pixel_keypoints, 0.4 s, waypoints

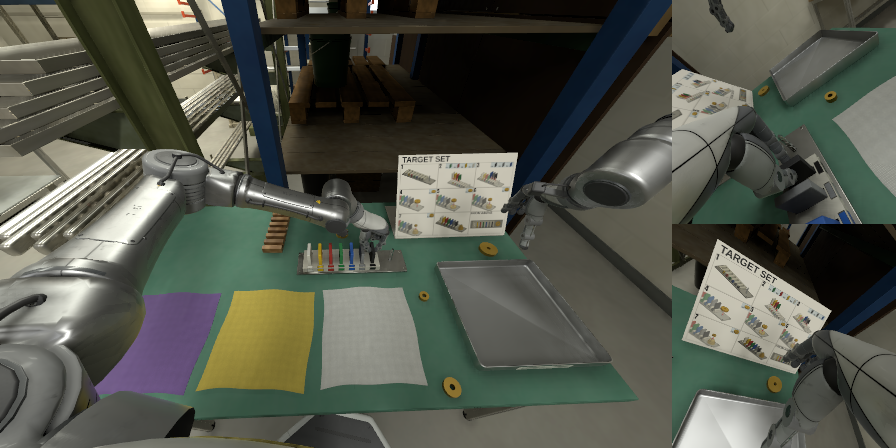R 433 2 542, 0 72 70, 31 -66 68, 104, tips 9 -10 133, 25 112 135, 7 113 135, -11 113 131. L 119 78 719, 4 71 70, -100 8 -2, 0, tips 17 -38 134, 18 -61 136, 7 -49 68, -11 -46 60. Base. Head 10 44. Camera 634, 0 -72 -70

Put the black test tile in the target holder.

R709438500 L539495501531535500540534501t499505499i499494499r500501501 B500500500 E500501
